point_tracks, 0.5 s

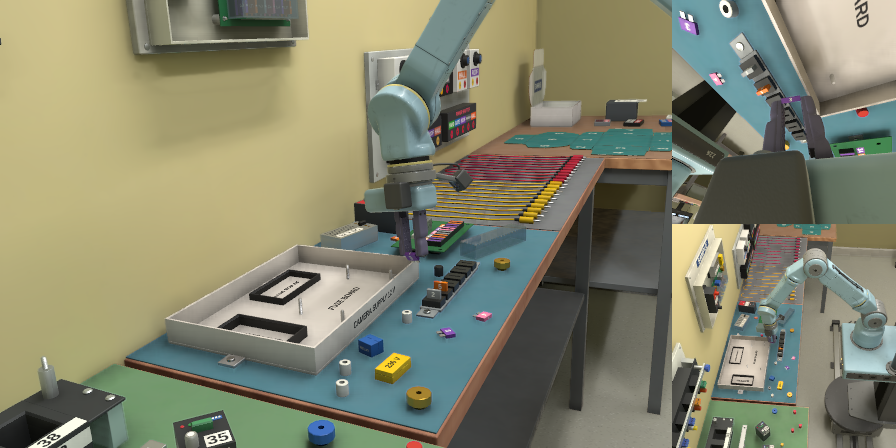R 116 32 886, 11 99 9, -68 1 73, 17. Base. Camera 342, -6 -96 -27
0: (408.5, 161.1, 0.875)
1: (427.6, 245.8, 0.872)
2: (407.0, 245.5, 0.899)
base: (0.000, 0.000, 0.000)

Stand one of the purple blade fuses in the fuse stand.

0: (449.7, 169.4, 0.909)
1: (448.8, 251.2, 0.884)
2: (435.9, 250.8, 0.896)
